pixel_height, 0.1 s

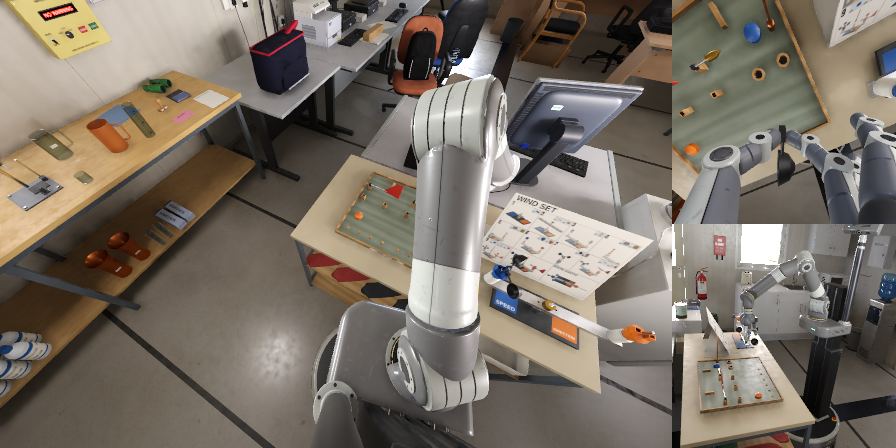R 421 707 447, -1 100 -1, 50 0 -86, 3, tips 0 -16 175, 30 95 176, 0 11 178, -30 103 174. Base. Camera 925, 0 85 53, 100 0 0

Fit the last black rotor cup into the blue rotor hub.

R462230225498530500497t500518492i500501499m500472485r500505497 B500500500
